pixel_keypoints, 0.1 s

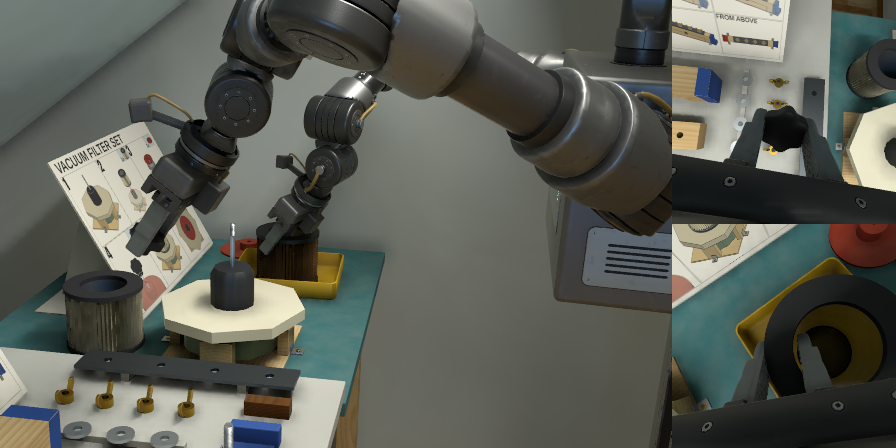R -117 37 1526, -53 68 51, 50 -24 83, 28. L -222 18 970, -57 75 34, 25 -24 94, 35. Base. Camera 575, 4 -96 -29

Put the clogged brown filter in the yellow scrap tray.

R469463500425537494446523506 L363403500321514495303528505 B500500500
